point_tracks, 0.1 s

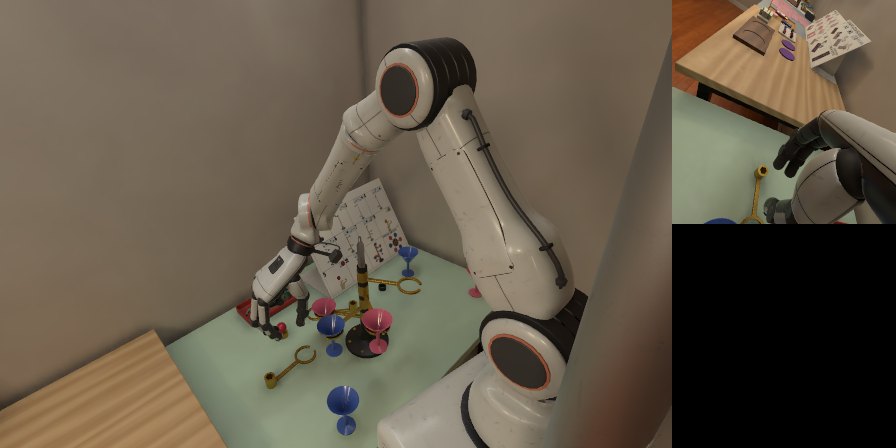R -118 247 865, 14 87 48, -88 32 -33, 41, tips 22 35 177, 34 97 178, 9 97 177, -14 58 94, -31 56 84. Base. Camera 790, -9 -87 -48
0: (275.9, 285.6, 0.808)
1: (298.0, 319.0, 0.875)
2: (274.9, 329.4, 0.855)
3: (0.022, 0.035, 0.177)
4: (0.034, 0.097, 0.178)
5: (0.009, 0.097, 0.177)
6: (-0.014, 0.058, 0.094)
7: (-0.031, 0.056, 0.084)
base: (0.000, 0.000, 0.000)

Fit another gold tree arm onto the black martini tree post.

0: (268.1, 305.6, 0.818)
1: (290.2, 336.3, 0.888)
2: (267.7, 347.5, 0.866)
5: (0.009, 0.096, 0.177)
7: (-0.030, 0.056, 0.084)
